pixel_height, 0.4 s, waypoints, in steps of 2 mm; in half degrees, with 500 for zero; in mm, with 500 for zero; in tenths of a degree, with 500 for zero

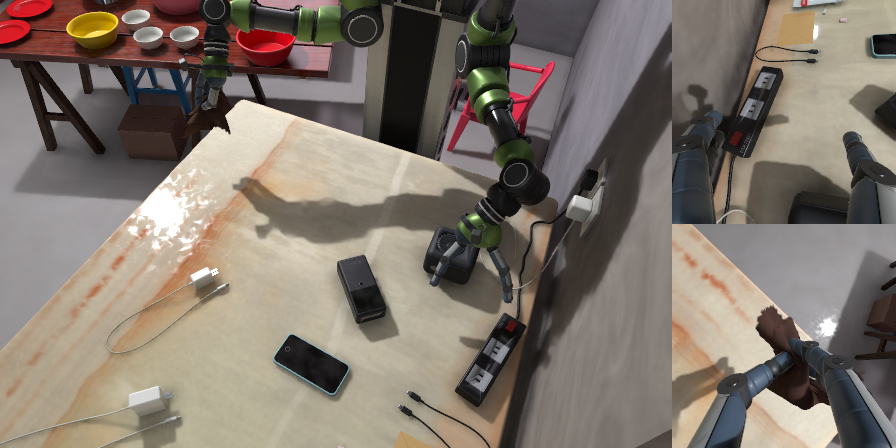R -332 802 1023, -37 92 -7, -39 -9 91, 0, tips 0 2 142, 12 12 151, -12 21 144. L 286 859 518, -10 72 -69, -90 24 38, 126, tips 0 75 145, 12 -74 147, -12 -74 147. Base. Camera 1752, 1 78 62, 100 -1 0

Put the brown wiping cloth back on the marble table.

R236121431492522494500t500521485i500465482m500492497 L470286446 B500500500
